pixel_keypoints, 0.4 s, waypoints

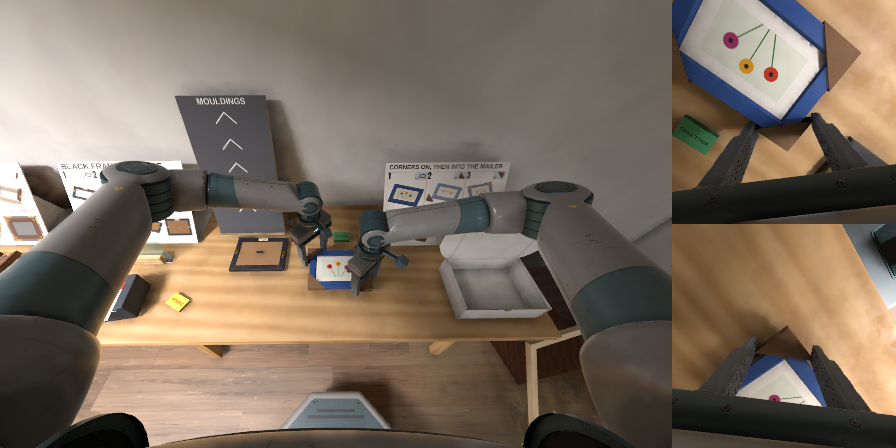R 89 183 733, 0 67 74, -70 53 -48, 76. L -75 105 802, 0 66 75, -70 53 -47, 76. Base. Head 0 48. Camera 712, 0 -66 -75

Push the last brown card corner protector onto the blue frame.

R530554500537569504515602497 L476512498466560494490531501
